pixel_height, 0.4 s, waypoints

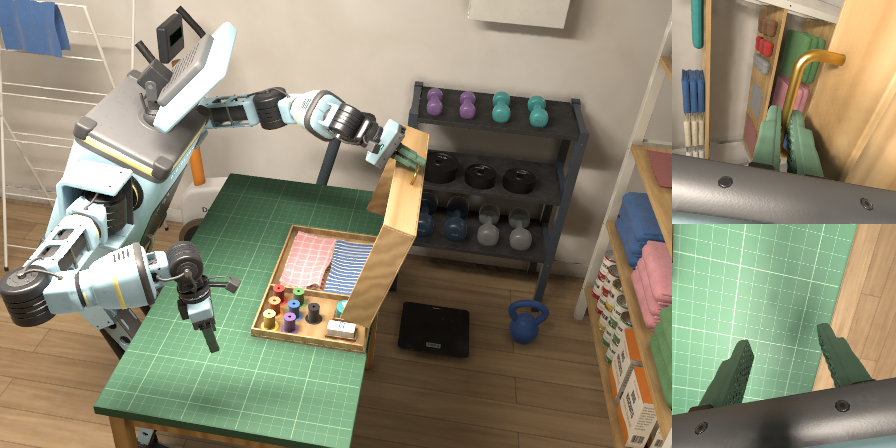R -228 1098 1115, 22 98 -3, 25 -9 -96, 60. L 244 850 1491, 89 44 -14, -43 90 8, 8. Base. Camera 1280, 3 57 82, 100 -4 0

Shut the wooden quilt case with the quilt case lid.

R211336183 L399158435500500504497 B500500500
